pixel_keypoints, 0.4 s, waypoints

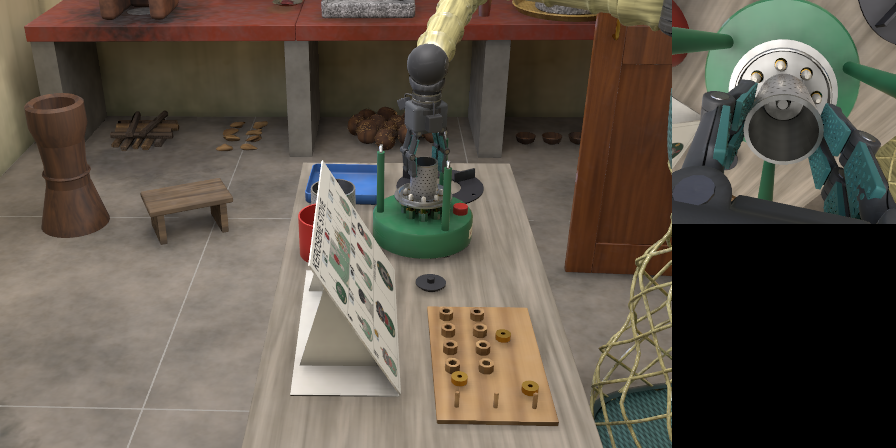R 198 -134 1871, 2 88 47, 94 -18 30, 58. Camera 943, -2 -88 -47

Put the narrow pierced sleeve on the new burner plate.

R588334500567415499605405502
